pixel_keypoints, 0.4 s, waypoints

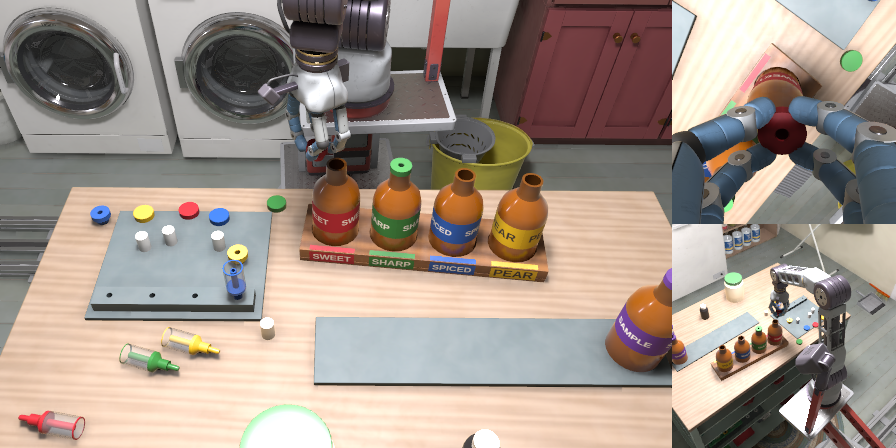R -30 -126 976, -2 68 73, -56 -62 56, 9, tips 19 -13 145, 18 12 146, -18 11 146, -18 -14 146. Base. Camera 862, 1 -68 -73

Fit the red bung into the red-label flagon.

R501278503503380505496369501t499513494i501480491m501481491r501520491 B500500500
